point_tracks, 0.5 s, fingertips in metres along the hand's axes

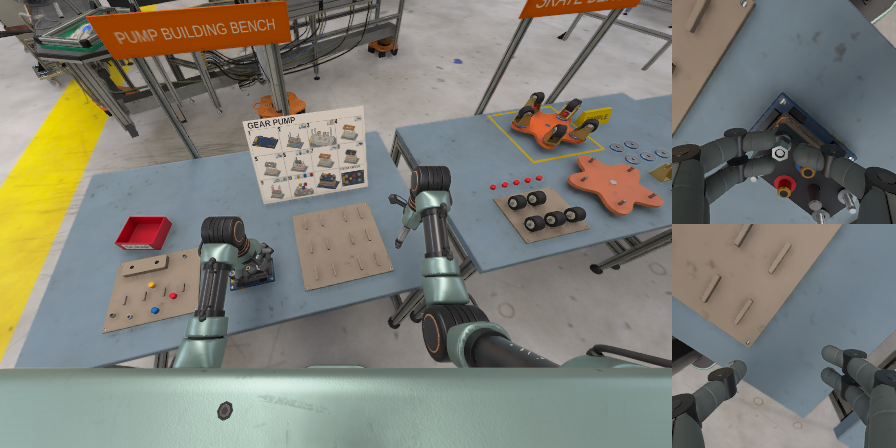R 213 32 767, 0 55 83, 58 -68 45, 69, tips 0 -44 146, 12 43 147, -12 43 146. L -235 131 761, 6 49 87, -63 70 -35, 14, tips 0 16 130, 12 -15 130, -12 -15 130. Base. Head 0 56. Camera 777, 0 -55 -83
0: (415.2, 210.0, 0.667)
1: (397.6, 243.7, 0.747)
2: (411.0, 223.4, 0.787)
3 thumb: (0.000, -0.044, 0.146)
4 index: (0.012, 0.043, 0.147)
5 middle: (-0.012, 0.043, 0.146)
10: (242.5, 250.8, 0.657)
11: (253.6, 270.5, 0.755)
12: (261.7, 262.0, 0.767)
13 thumb: (0.000, 0.016, 0.130)
14 index: (0.012, -0.015, 0.130)
15 middle: (-0.012, -0.015, 0.130)
base: (0.000, 0.000, 0.000)
head: (-0.001, 0.981)

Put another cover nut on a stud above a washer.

10: (238.5, 244.1, 0.640)
11: (248.0, 267.2, 0.735)
12: (258.1, 257.3, 0.750)
13 thumb: (0.000, 0.019, 0.130)
14 index: (0.012, -0.018, 0.130)
15 middle: (-0.012, -0.018, 0.130)
head: (0.002, 0.981)
